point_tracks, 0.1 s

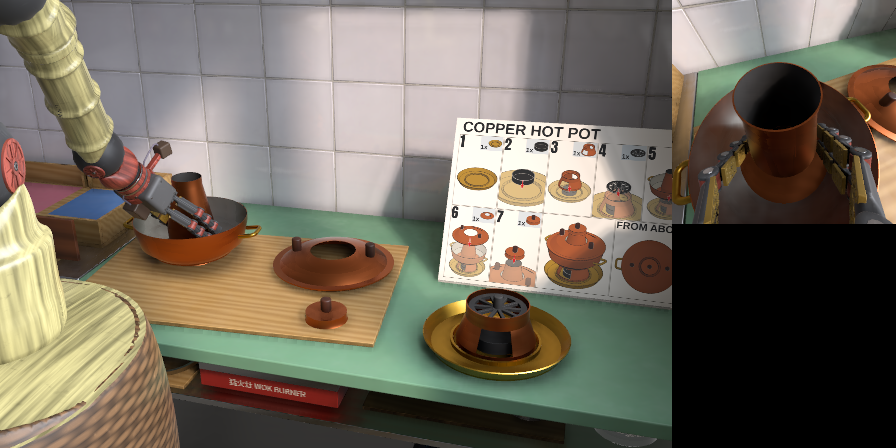R -278 10 1474, 40 46 79, 82 20 -53, 95. Camera 1419, -3 -92 -39
0: (153.8, 198.0, 1.379)
1: (169.1, 222.4, 1.504)
2: (212.5, 234.5, 1.443)

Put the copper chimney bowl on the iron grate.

0: (153.8, 197.9, 1.379)
1: (171.8, 223.1, 1.500)
2: (209.5, 233.7, 1.447)
